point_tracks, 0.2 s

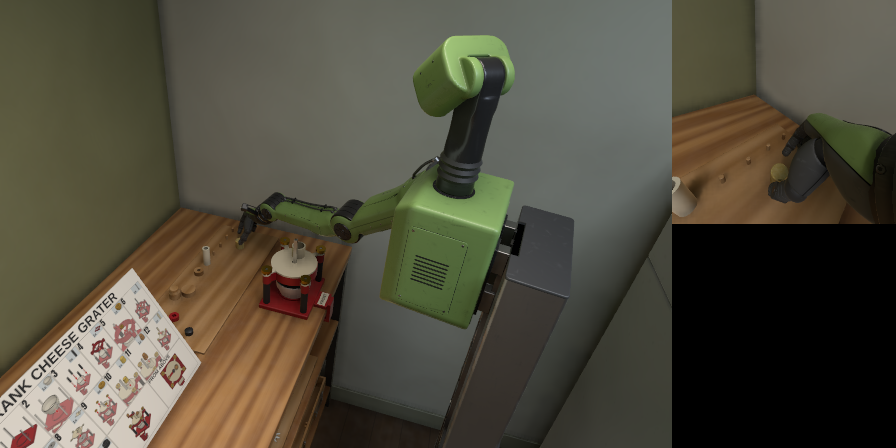R -310 38 1570, -49 78 40, -23 -56 80, 28, tips 15 17 125, 15 76 125, 6 43 74, -10 40 66. Base. Camera 1849, 9 -83 -56
0: (255.3, 205.5, 1.522)
1: (240.3, 238.8, 1.551)
2: (239.3, 230.4, 1.589)
3: (0.015, 0.017, 0.125)
4: (0.015, 0.076, 0.125)
5: (0.006, 0.043, 0.074)
6: (-0.010, 0.040, 0.066)
base: (0.000, 0.000, 0.000)

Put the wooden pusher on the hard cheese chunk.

0: (255.4, 205.6, 1.521)
1: (240.4, 239.0, 1.550)
2: (239.4, 230.6, 1.588)
4: (0.015, 0.077, 0.125)
